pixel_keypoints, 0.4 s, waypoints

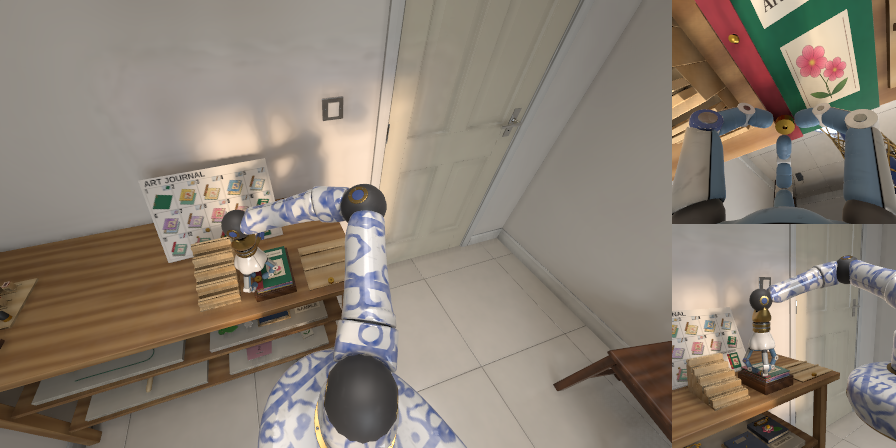R -247 178 847, 0 70 71, 78 44 -44, 28, tips 0 -22 132, 19 11 132, -19 11 133. Base. Camera 1602, 0 -71 -70

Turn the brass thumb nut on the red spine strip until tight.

R413546502420576501425587502t500506500i495497500m505497500 B500500500
